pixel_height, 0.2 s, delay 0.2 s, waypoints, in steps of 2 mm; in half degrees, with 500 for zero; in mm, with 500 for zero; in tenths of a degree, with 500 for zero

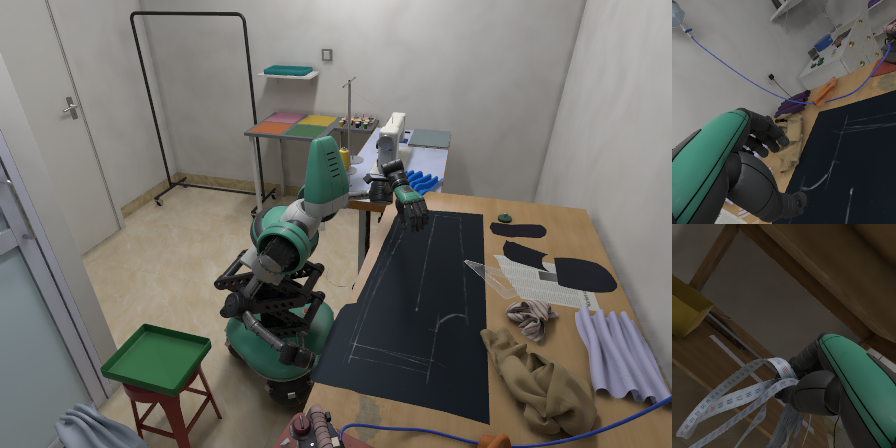R 21 1182 961, 51 86 -8, 85 -52 -8, 0, tips 13 48 124, 21 52 126, 3 46 125, -12 47 121, -28 49 109. L 226 681 1134, 12 90 -42, -29 44 85, 57, tips 15 -10 124, 21 -82 126, 4 -83 125, -13 -83 121, -28 -85 109. Base. Camera 1731, -1 51 86, 100 1 0

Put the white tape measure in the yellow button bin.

R357377273498522489500t505527487i498480491m503492496r500501500l500501500 L408223530507496502499t500500500i501500500m500500500r500500500l500499500 B501500500
